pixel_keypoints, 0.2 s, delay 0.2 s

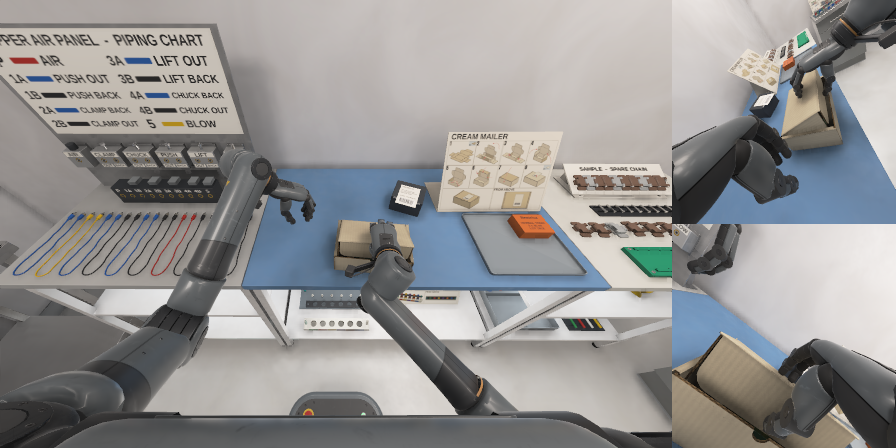R 118 55 673, 6 27 96, 8 -96 26, 58, tips 17 7 124, 27 81 125, 6 81 125, -15 78 121. L -108 -18 661, 2 68 73, -92 30 -26, 25, tips 17 -26 124, 25 -68 125, 6 -68 125, -14 -68 121. Base. Head 0 49. Camera 1516, 0 -66 -75

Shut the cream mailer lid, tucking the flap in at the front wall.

R542503512538553477537513510t500498500i500502500m500502500r500503500 L456440503456492504469487500t500500500i500500500m500500500r500500500 B500500500 E500500
